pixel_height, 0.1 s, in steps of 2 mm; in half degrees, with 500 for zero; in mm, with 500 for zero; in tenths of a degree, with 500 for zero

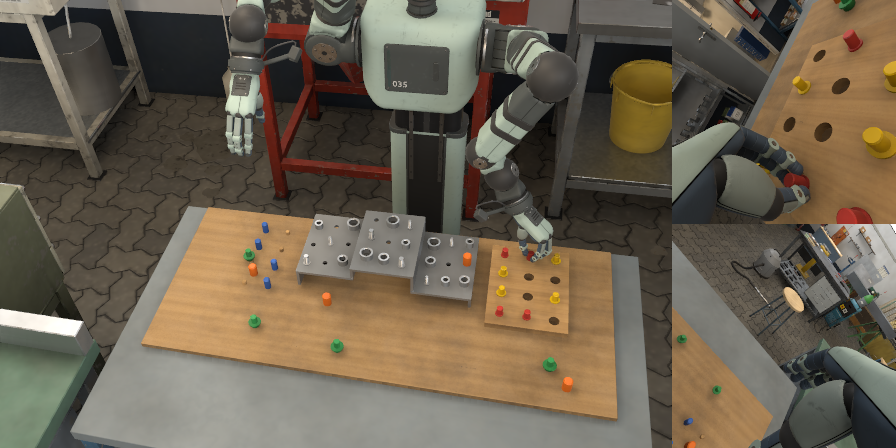R -218 849 1091, 0 100 0, -23 0 -97, 81, tips 13 -10 103, 18 89 104, 3 90 105, -11 90 102. L 341 1212 1077, 0 100 0, -78 0 62, 8, tips 13 -28 105, 20 -48 106, 6 -49 105, -9 -34 55. Base. Camera 2103, -5 71 70, 100 7 0

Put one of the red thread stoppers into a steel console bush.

R253134627 L530253445500500500492t500494498i499501499m500500499r500500500 B500500500
